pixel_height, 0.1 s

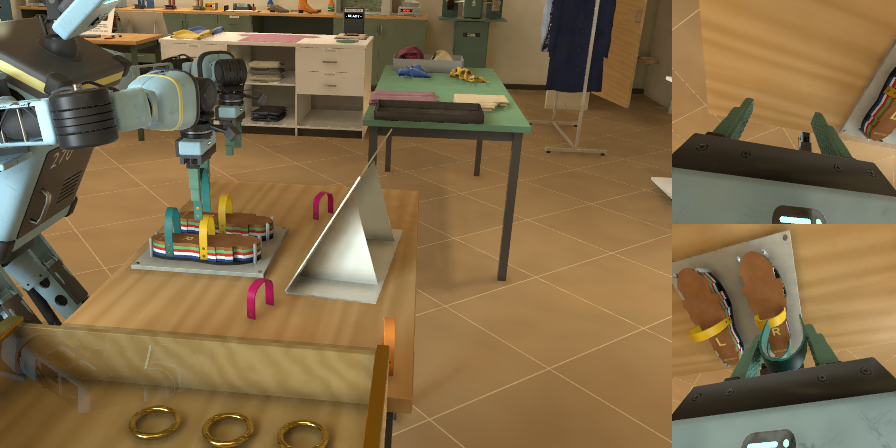R -284 457 1395, 1 100 0, -10 0 -99, 57. L -278 478 1854, 1 100 -1, -10 -1 -99, 81. Base. Camera 636, 1 35 93, 100 -2 0

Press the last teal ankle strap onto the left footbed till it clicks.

R196181179501500500487 L233146158500500500500 B500500500
